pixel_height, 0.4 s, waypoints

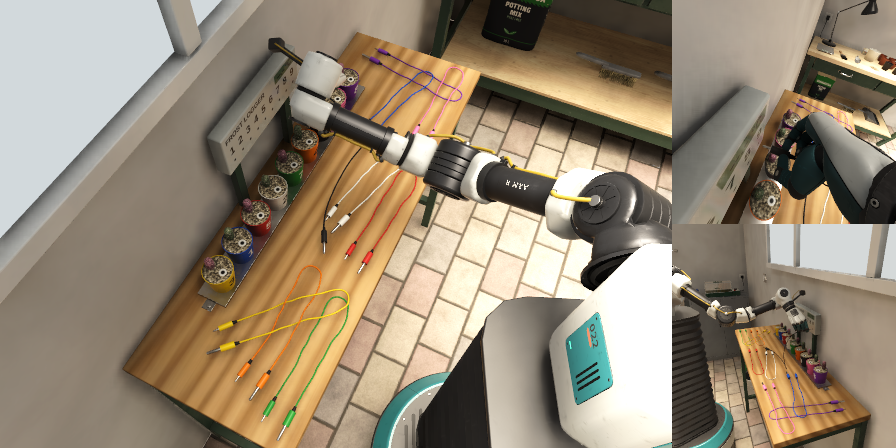R -67 874 867, -34 92 17, 45 0 89, 0, tips 18 36 106, 19 56 108, 6 45 63, -10 43 56, -22 42 51. Base. Camera 1064, -1 86 51, 100 1 0

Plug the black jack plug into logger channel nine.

R307088190t503520487i505480485m500500500r500500500l500500500 B500500500
